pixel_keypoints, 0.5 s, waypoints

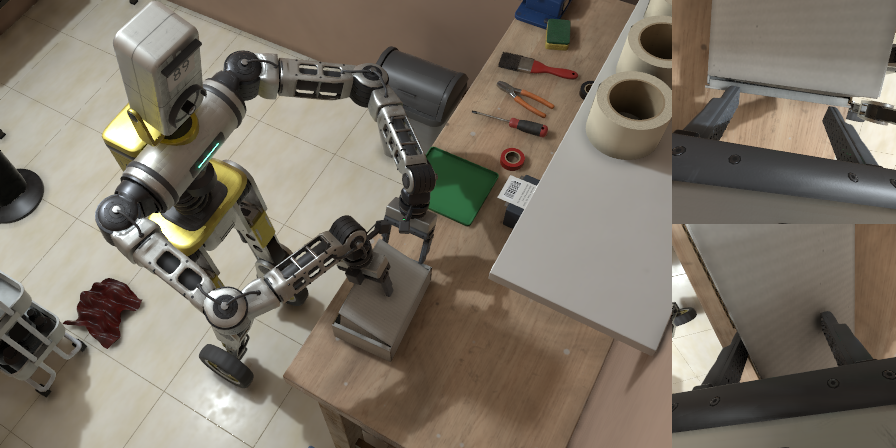R 84 140 1602, 28 57 77, 83 25 -49, 75. L 162 61 1668, -10 77 63, -85 -40 35, 90. Base. Camera 1560, -9 -50 -86

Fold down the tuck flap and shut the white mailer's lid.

R515544506509576507547596506 L576481504547524503585552506 B500500500
